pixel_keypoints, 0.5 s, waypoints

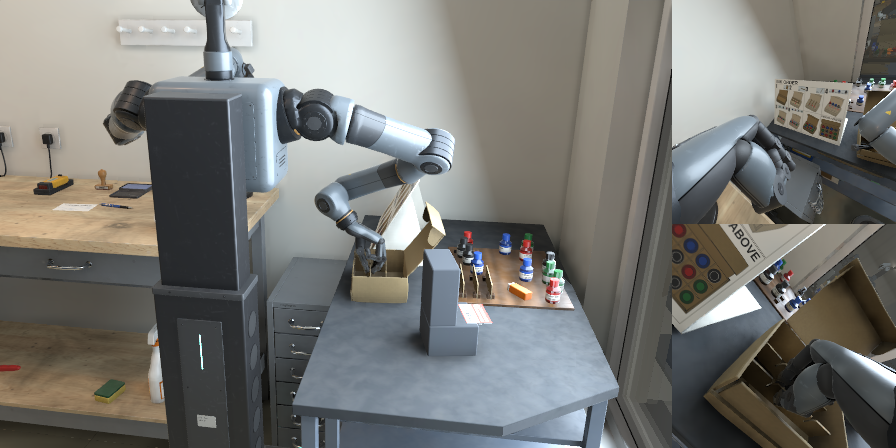R 95 121 1714, 3 99 12, 100 -2 -5, 0, tips 16 38 124, 24 54 125, 6 55 125, -13 41 64. L -189 -283 1810, 14 99 4, -74 13 -66, 0, tips 24 -44 80, 23 -47 124, 6 -44 75, -13 -40 67. Base. Camera 723, 0 -94 -33

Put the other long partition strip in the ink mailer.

R531502499530565500538565500t500503499i500498499m500499500r500499501 L429295500t500500500i500500500m500500500r500500500 B500500500
